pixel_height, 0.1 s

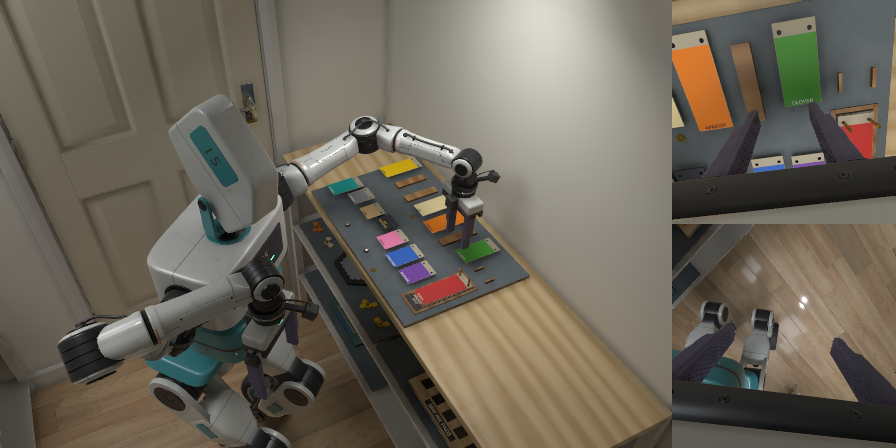R -156 1059 732, 0 100 0, -39 0 -92, 128. L 302 1232 1273, 0 100 0, 41 0 -91, 65. Base. Camera 1308, -2 68 74, 100 3 0

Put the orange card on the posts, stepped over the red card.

R276364249 L457223076500499500500 B500500500
